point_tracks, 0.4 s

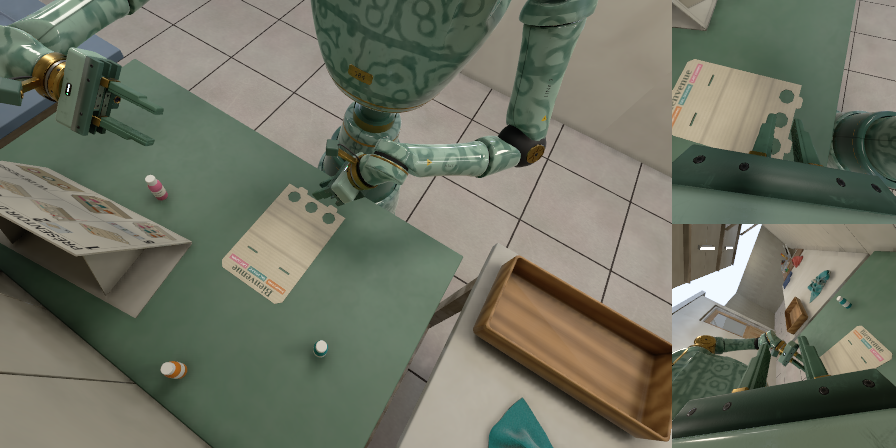R -282 -150 522, 89 45 5, -45 83 33, 40. L -32 -77 795, -63 17 75, 46 -70 55, 23. Base. Camera 761, 8 -44 -89
0: (72.5, 84.8, 0.515)
1: (152.4, 104.1, 0.512)
2: (141.7, 141.2, 0.532)
10: (357.0, 174.5, 0.704)
11: (325.7, 183.1, 0.807)
12: (316.6, 195.2, 0.783)
base: (0.000, 0.000, 0.000)

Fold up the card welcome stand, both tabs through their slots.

0: (72.5, 84.8, 0.516)
1: (152.4, 104.0, 0.512)
2: (141.7, 141.1, 0.532)
10: (347.9, 179.2, 0.712)
11: (321.6, 179.6, 0.818)
12: (311.1, 192.3, 0.800)
